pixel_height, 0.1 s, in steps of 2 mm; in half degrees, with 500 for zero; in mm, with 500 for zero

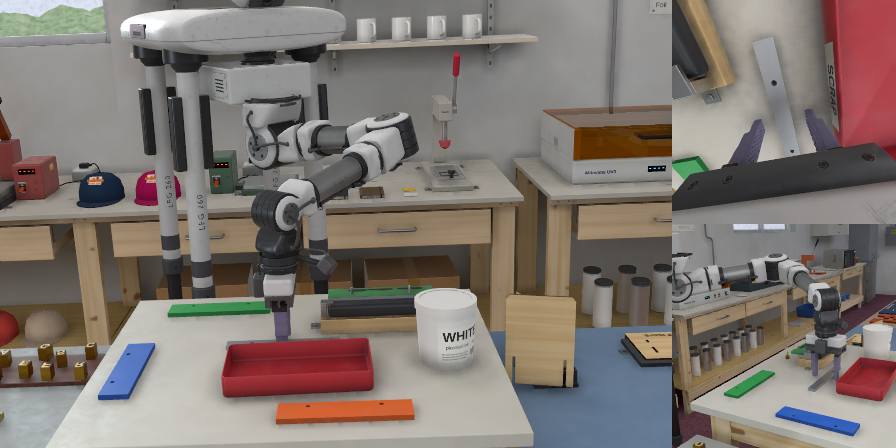R -113 564 1347, 0 100 0, 0 0 -100, 57. Camera 1422, -1 26 96, 100 4 0

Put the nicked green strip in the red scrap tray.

R284315448500500500500
